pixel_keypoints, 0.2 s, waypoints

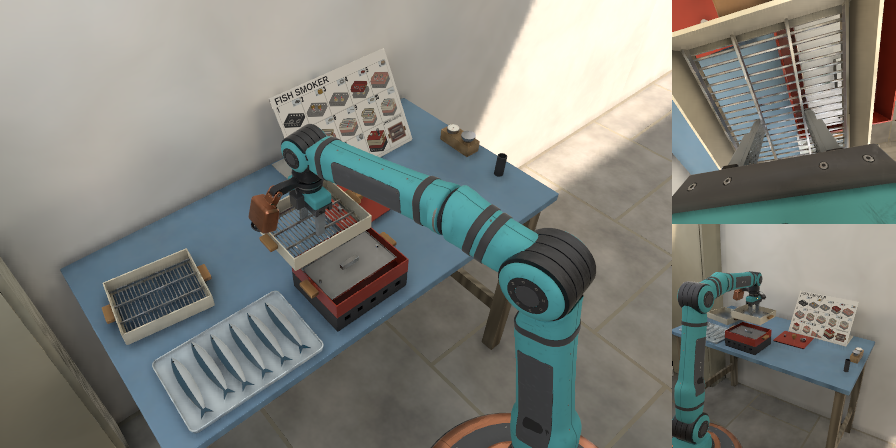R -57 -5 1356, 3 69 72, 60 57 -57, 57. Base. Camera 1933, -3 -70 -72

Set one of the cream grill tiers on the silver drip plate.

R498460479491503478508527482 B500500500
